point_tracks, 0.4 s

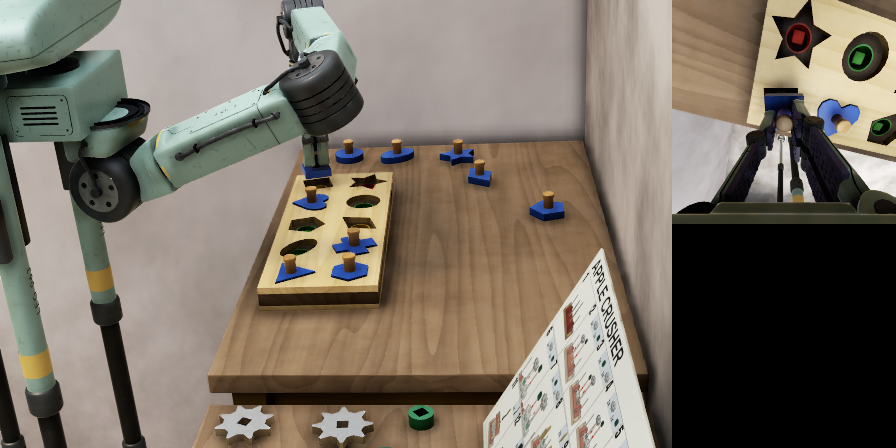R -38 -127 1886, 7 91 40, 16 39 -91, 17. Base. Camera 751, -8 -91 -41
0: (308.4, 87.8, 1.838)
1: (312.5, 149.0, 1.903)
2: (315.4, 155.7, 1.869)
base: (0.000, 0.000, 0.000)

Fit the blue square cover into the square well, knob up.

0: (308.8, 95.1, 1.847)
1: (313.7, 157.1, 1.905)
2: (315.3, 160.8, 1.887)
